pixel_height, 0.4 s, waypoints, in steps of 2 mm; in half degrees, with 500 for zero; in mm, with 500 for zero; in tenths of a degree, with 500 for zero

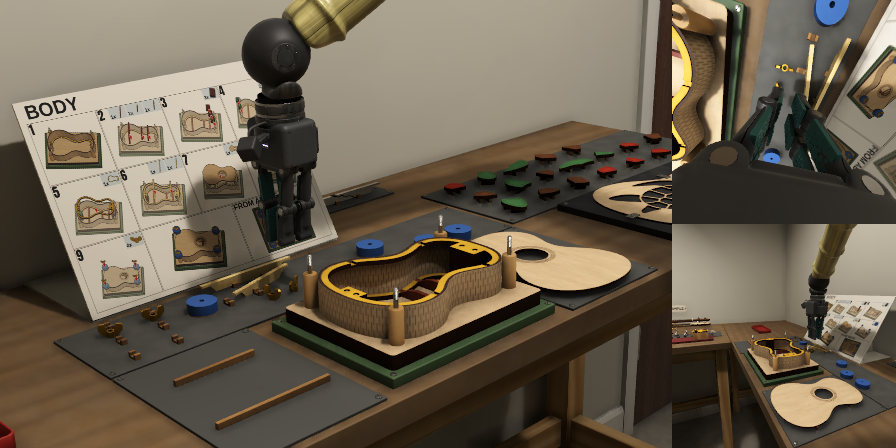R -81 465 1330, 1 100 -1, -66 1 75, 15. Base. Camera 1437, -1 33 94, 100 4 0

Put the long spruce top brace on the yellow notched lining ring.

R240245469501500501500 B500500500
